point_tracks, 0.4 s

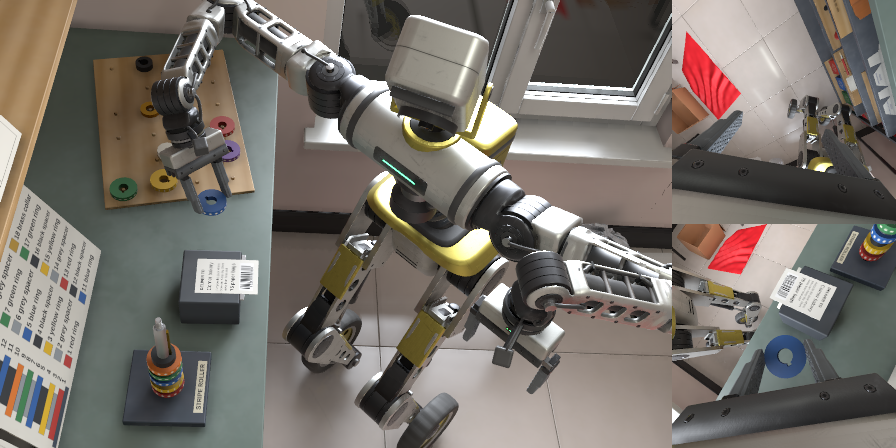R -233 -47 1503, 26 85 46, -75 48 -46, 54. L 247 200 1196, -9 61 78, -72 -59 37, 110. Base. Camera 1323, 9 -61 -78
0: (188.9, 140.3, 1.447)
1: (226.8, 188.6, 1.520)
2: (194.4, 206.9, 1.485)
10: (523.2, 315.1, 1.101)
11: (466.8, 329.5, 1.220)
12: (536.2, 386.1, 1.171)
base: (0.000, 0.000, 0.000)

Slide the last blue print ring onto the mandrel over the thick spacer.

0: (192.8, 144.9, 1.419)
1: (222.0, 202.8, 1.476)
2: (188.1, 211.5, 1.457)
